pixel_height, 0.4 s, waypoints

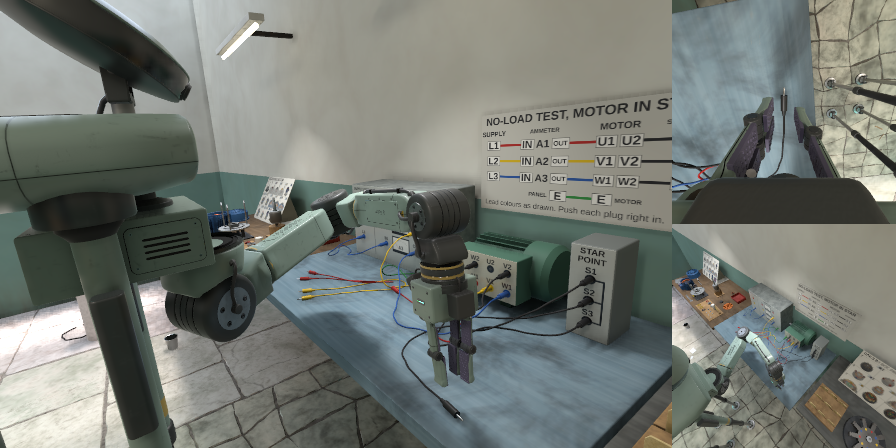R 149 358 481, 4 99 -10, -92 0 -38, 26. Base. Camera 437, -2 23 97, 100 8 0

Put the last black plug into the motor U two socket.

R444396019501500500500 B500500500
